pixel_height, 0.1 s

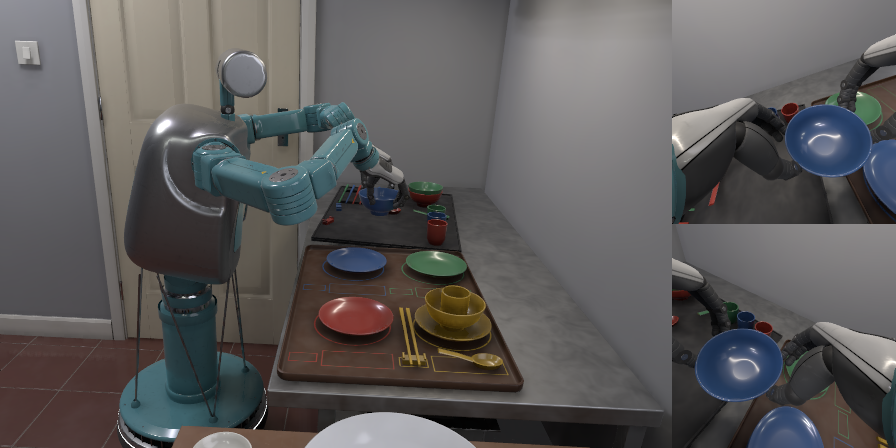R 138 395 1295, -3 92 39, 100 4 -2, 44, tips 12 17 124, 20 77 125, 4 76 125. L 129 395 1409, 3 92 -38, -98 -4 -17, 45, tips 12 -18 124, 21 -78 125, 4 -77 125. Base. Camera 553, 1 34 94, 100 -3 0

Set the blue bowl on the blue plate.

R376205155501498501498t504501500i501500500m500500500 L370193156499500500498t503499500i501502500m500500500 B500500500
